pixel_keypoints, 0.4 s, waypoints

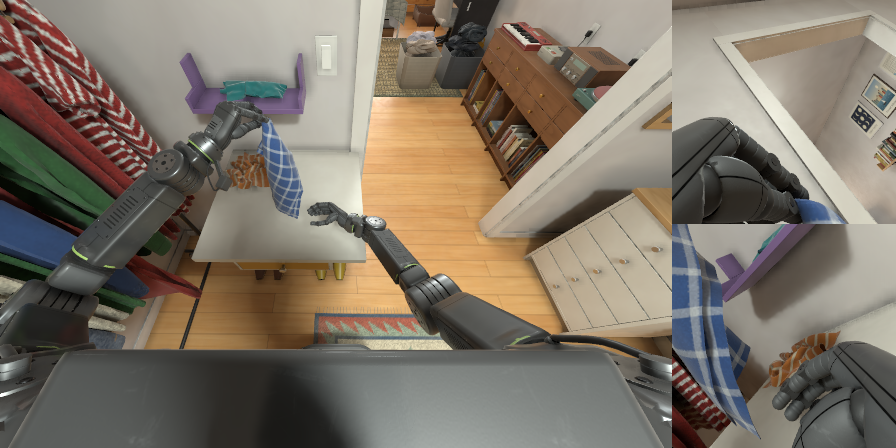R -77 -23 727, -96 26 1, -23 -86 46, 33, tips 13 16 104, 17 62 105, 4 62 105, -10 62 103, -23 65 92. L -164 -228 492, 59 -37 72, -26 75 60, 0, tips 11 -36 105, 20 -43 106, 3 -43 107, -11 -38 102, -23 -40 92. Base. Head 0 57. Camera 1529, 0 -54 -84

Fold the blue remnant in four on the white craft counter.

R500475511465494512463478507t500501500i500498500m500499500r500498500l500497500 L371348502425353506425335498t503482494i497510496m501506496r500500500l500500500 B500500500
